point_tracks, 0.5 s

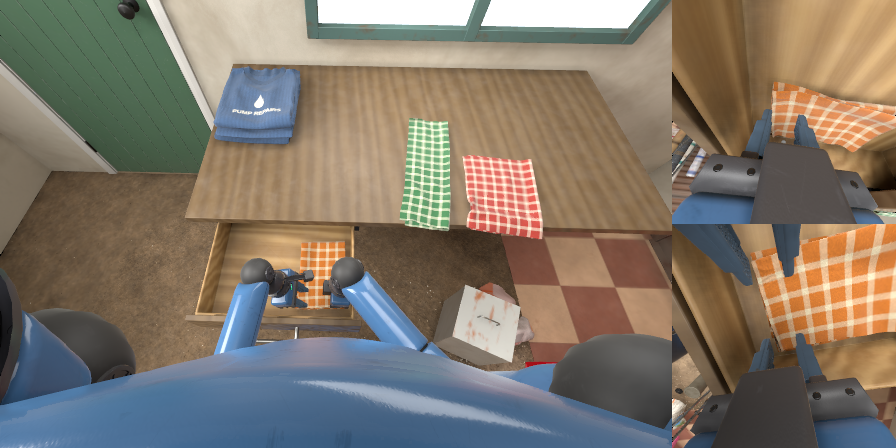R 1 217 867, -12 47 88, 3 -88 47, 34. L -100 216 869, 38 45 81, 3 -88 47, 34. Base. Camera 1595, 0 -47 -88
0: (340.6, 285.1, 0.762)
1: (334.9, 305.8, 0.855)
2: (335.5, 287.5, 0.880)
10: (279.8, 285.2, 0.772)
11: (302.0, 287.2, 0.882)
12: (300.5, 305.6, 0.856)
base: (0.000, 0.000, 0.000)

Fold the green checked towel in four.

0: (340.8, 286.8, 0.743)
1: (335.0, 307.2, 0.837)
2: (335.6, 288.4, 0.862)
10: (278.5, 286.1, 0.754)
11: (301.4, 287.8, 0.864)
12: (299.7, 306.7, 0.839)
